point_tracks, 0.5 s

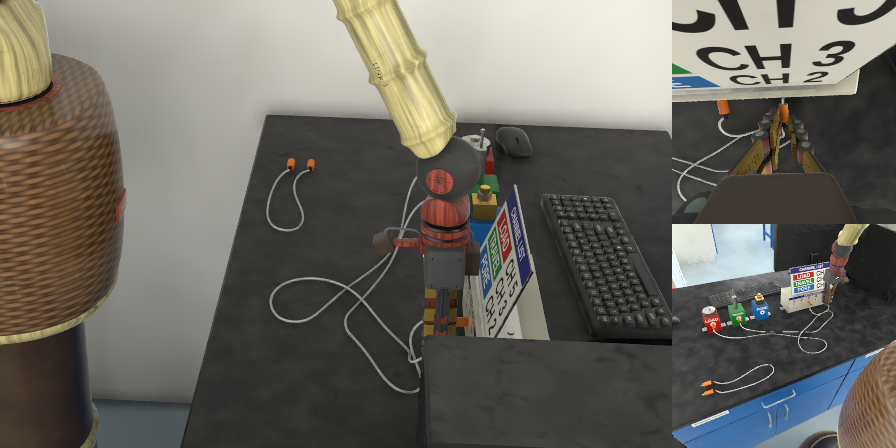R 143 172 1554, 0 88 48, -5 48 -87, 12. Base. Camera 964, 2 -87 -48
0: (441.9, 273.3, 1.496)
1: (437.9, 340.5, 1.568)
2: (438.7, 354.0, 1.540)
base: (0.000, 0.000, 0.000)

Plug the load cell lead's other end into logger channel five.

0: (454.1, 272.9, 1.494)
1: (449.8, 342.7, 1.561)
2: (450.4, 351.1, 1.543)
